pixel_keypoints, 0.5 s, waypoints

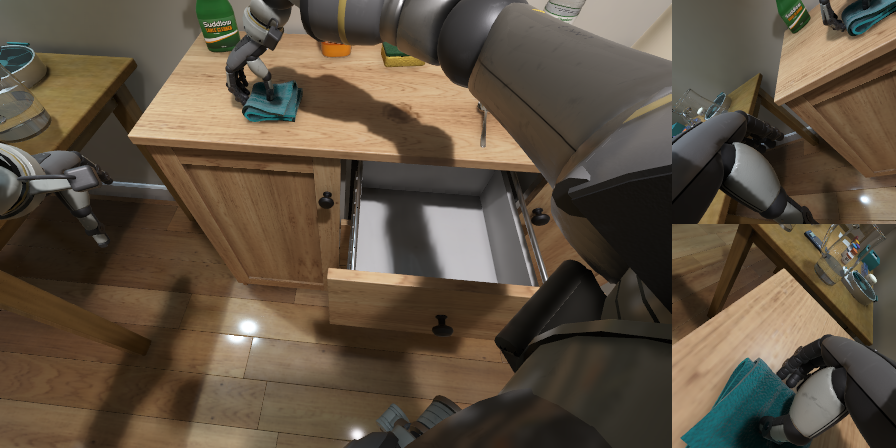R -156 -247 595, 14 56 82, -99 1 16, 39, tips 12 13 104, 18 65 105, 3 65 105, -11 66 103, -23 68 91. L -301 -21 391, -2 52 85, 37 80 -48, 81, tips 13 10 103, 18 -89 104, 3 -89 105, -11 -90 102, -24 -88 86. Camera 1184, 0 -55 -83

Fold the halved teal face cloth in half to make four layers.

R400218512438313511413316509t500500500i500500500m500500500r500500500l500500500 L186367500
